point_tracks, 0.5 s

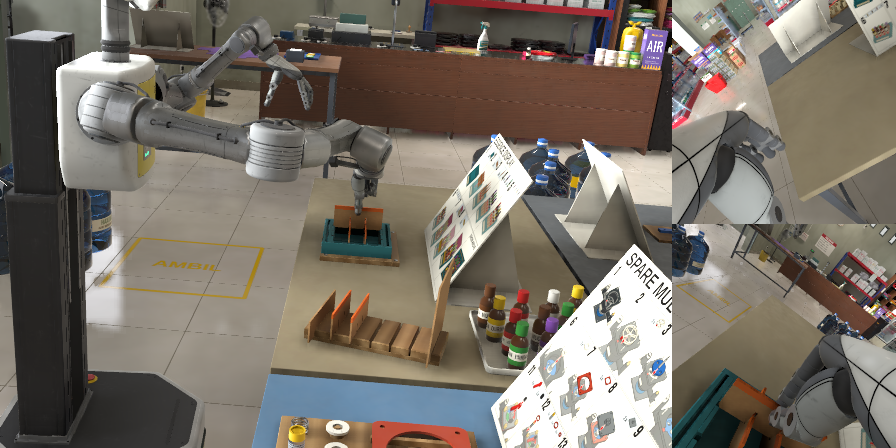R 57 -39 1897, -8 89 46, 6 -45 89, 0, tips 17 44 134, 18 56 135, 7 48 68, -11 46 60. L -147 -362 2315, -8 95 32, -100 -6 -8, 104, tips 9 10 133, 25 -112 135, 7 -113 135, -11 -113 131. Base. Camera 655, 7 -94 -32
0: (362.4, 162.6, 1.843)
1: (357.8, 209.1, 1.889)
2: (358.1, 205.6, 1.906)
3: (0.017, 0.044, 0.134)
4: (0.018, 0.056, 0.135)
5: (0.007, 0.048, 0.068)
6: (-0.011, 0.046, 0.060)
10: (288.5, 62.8, 2.277)
11: (265.7, 101.7, 2.310)
12: (306.7, 104.4, 2.320)
13: (0.009, 0.010, 0.133)
14: (0.025, -0.112, 0.135)
15: (0.007, -0.113, 0.135)
16: (-0.011, -0.113, 0.131)
base: (0.000, 0.000, 0.000)

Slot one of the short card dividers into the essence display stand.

0: (361.3, 175.2, 1.853)
1: (356.8, 221.2, 1.899)
2: (357.1, 217.6, 1.917)
3: (0.022, 0.080, 0.113)
4: (0.026, 0.018, 0.112)
6: (-0.011, 0.046, 0.061)
10: (288.5, 62.8, 2.277)
11: (265.7, 101.6, 2.310)
12: (306.7, 104.4, 2.320)
